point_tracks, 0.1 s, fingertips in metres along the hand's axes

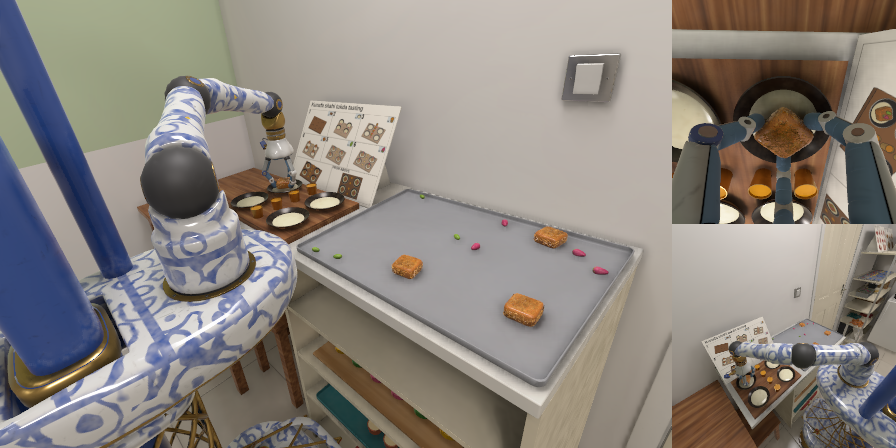R -171 -141 1210, 11 88 47, 97 -20 14, 51, tips 0 -33 146, 30 17 146, -29 16 146. Base. Camera 460, -11 -88 -46
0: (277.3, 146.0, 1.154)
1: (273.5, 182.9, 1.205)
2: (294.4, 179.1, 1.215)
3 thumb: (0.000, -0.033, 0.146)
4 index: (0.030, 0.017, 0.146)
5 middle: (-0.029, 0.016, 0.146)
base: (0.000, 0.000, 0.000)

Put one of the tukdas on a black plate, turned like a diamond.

0: (277.7, 147.5, 1.157)
1: (276.0, 183.9, 1.209)
2: (292.6, 180.8, 1.217)
3 thumb: (0.000, -0.029, 0.145)
4 index: (0.026, 0.014, 0.145)
5 middle: (-0.025, 0.014, 0.145)
